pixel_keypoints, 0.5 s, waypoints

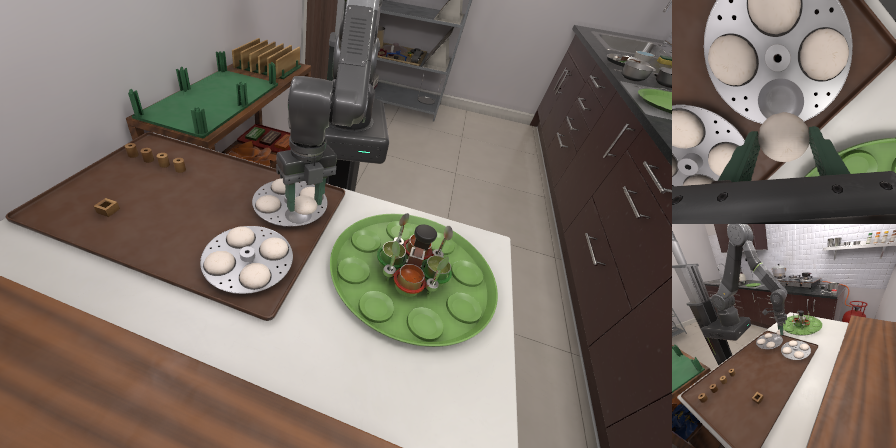R -68 -49 751, -10 73 67, 89 -24 40, 53. Base. Camera 552, 10 -73 -67

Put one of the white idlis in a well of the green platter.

R529485296503569315533549325 B500500500
